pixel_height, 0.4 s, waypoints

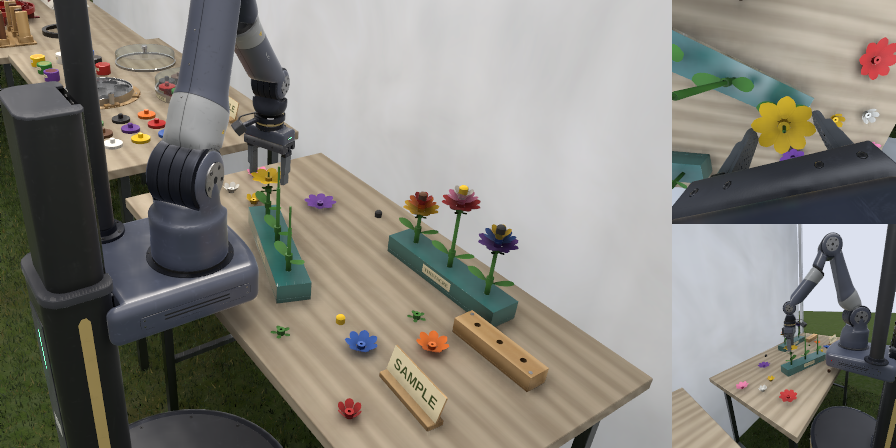R -112 714 1409, 0 100 1, -85 -1 52, 78. Base. Camera 876, 3 51 86, 100 -6 0

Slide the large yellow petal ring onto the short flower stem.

R268179146500500500515 B500500500
